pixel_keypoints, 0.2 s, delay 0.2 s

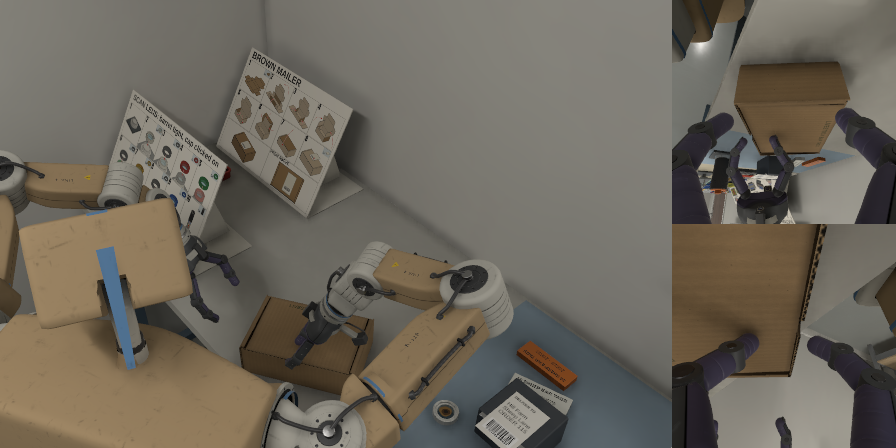R -79 244 1404, -49 59 64, -29 58 -76, 40, tips 0 -29 146, 0 27 146. L -224 147 1449, 51 74 44, 28 -63 73, 85, tips 0 51 146, 0 -51 147. Base. Camera 1983, 0 -76 -65

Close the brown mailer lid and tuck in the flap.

R489641501464670503453706500t500499500i500501500 L352543500398580502377638499t500499500i500500500 B500500500
